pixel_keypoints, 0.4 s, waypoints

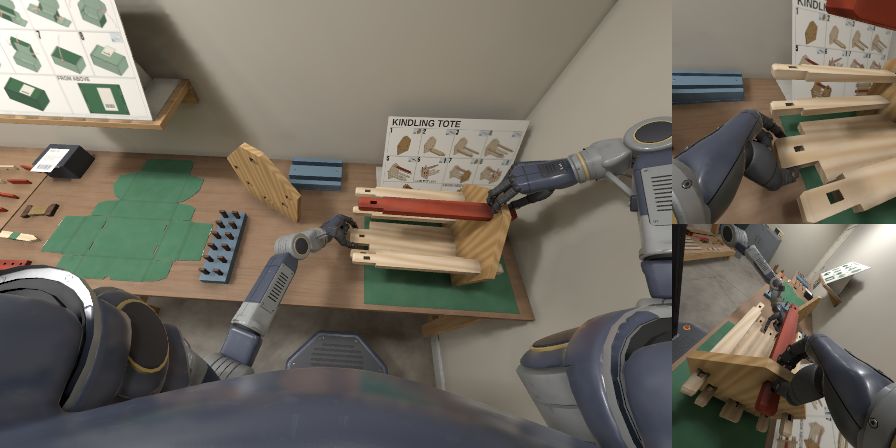R 387 -41 573, -16 48 86, -98 -16 -9, 12, tips 16 34 124, 26 60 125, 7 61 125, -10 42 56, -22 42 51. L 59 38 765, 71 40 58, -7 86 -51, 28, tips 15 -17 124, 17 -75 126, 6 -45 62, -10 -43 56, -22 -41 51. Base. Head 4 60. Camera 1604, 0 -50 -87

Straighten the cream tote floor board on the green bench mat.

R706427518665477513658475515t504530487i495483493m498485492r500500500l501500500 L490493506517524510518509500t501466490i503533490m500500500r500500500l501501500 B500500500 E499500
